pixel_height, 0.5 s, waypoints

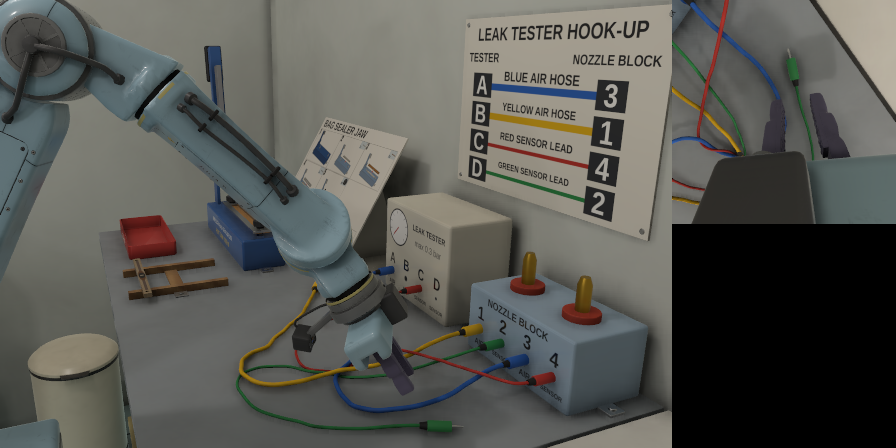R 78 361 647, 53 84 -6, -11 0 -99, 26. Base. Camera 432, 0 27 96, 100 0 0

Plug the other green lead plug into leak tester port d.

R432412016500493500500 B500500500
